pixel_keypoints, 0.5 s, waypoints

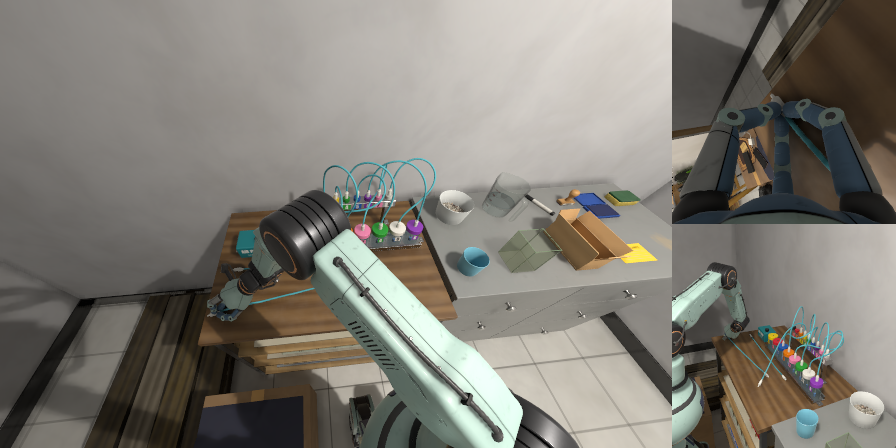R -366 273 729, -70 61 37, 65 32 69, 5, tips 0 -12 145, 9 2 144, -9 2 144. Base. Head -6 50. Camera 1552, 0 -64 -77

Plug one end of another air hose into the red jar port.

R402601500380629505384629496t500497500i497503498m503503498 B500500500
